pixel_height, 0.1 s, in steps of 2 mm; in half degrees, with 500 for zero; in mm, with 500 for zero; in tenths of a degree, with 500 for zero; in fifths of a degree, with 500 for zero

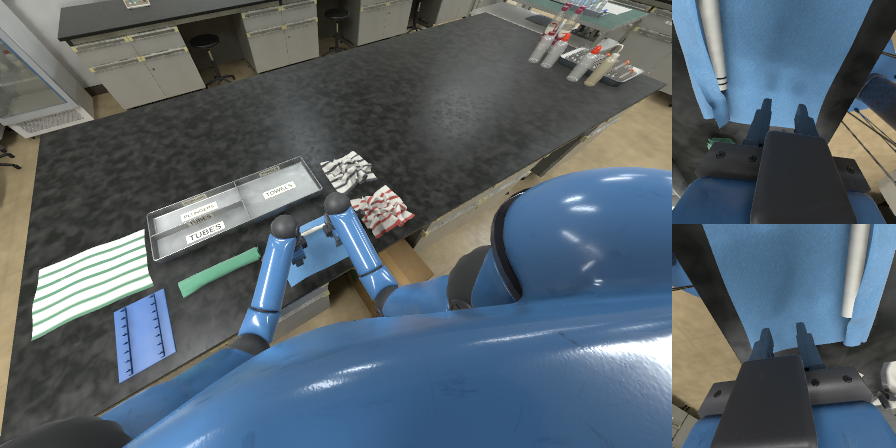R 1 763 392, 0 100 0, -49 0 87, 35. L -142 764 313, -1 100 0, 49 1 -87, 35. Base. Head -21 59. Camera 1590, 0 86 51, 100 0 0

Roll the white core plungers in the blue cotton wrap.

R339244410500500500497 L299264410499500500497 B500500500
